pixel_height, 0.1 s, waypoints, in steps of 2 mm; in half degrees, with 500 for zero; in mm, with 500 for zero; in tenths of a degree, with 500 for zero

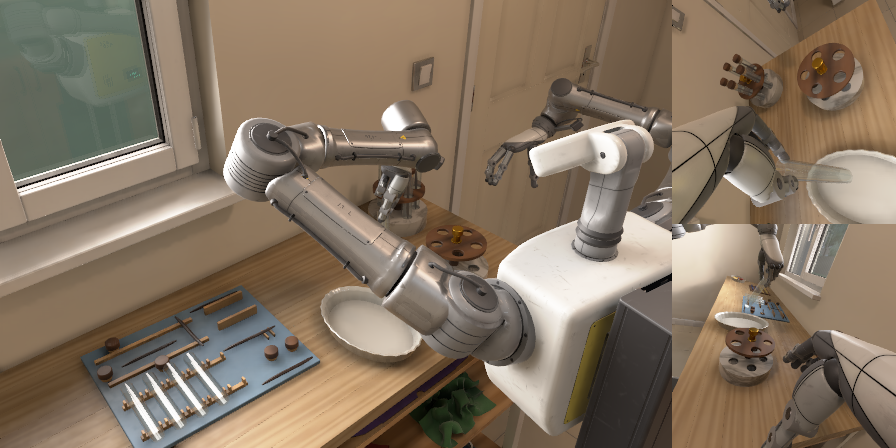R 459 775 1409, -12 93 -35, -97 -18 -16, 104, tips 9 -10 133, 25 112 135, 6 113 135, -11 113 131. L 100 705 1139, -35 90 -25, -26 -35 -90, 10, tips 16 -32 134, 17 -68 135, 7 -49 67, -11 -47 60. Base. Camera 1799, 0 54 84, 100 1 0

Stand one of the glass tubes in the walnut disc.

R514181513501500500500t500500500i500500500m500500500r500500500 L416198551526486506490t503470488i505530487m500501501r500500500 B500500500
